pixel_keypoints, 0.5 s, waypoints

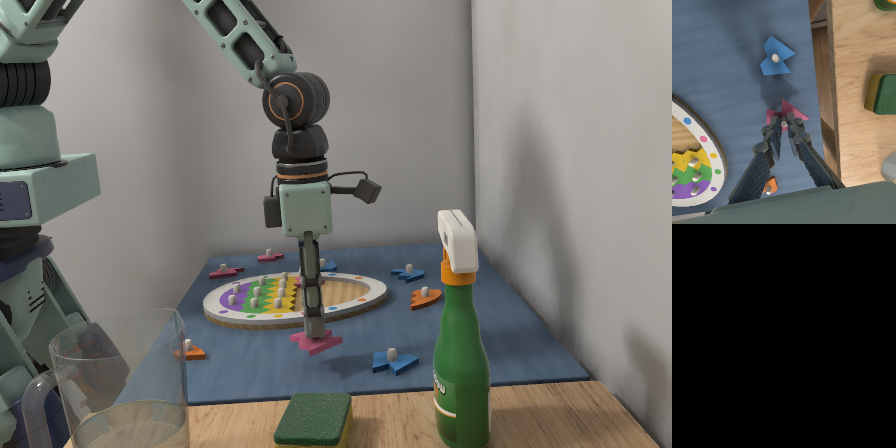R -29 123 875, 7 97 21, 8 21 -97, 11. Base. Camera 373, -6 -98 -21

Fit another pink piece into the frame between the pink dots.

R465454697472564683470569700 B500500500
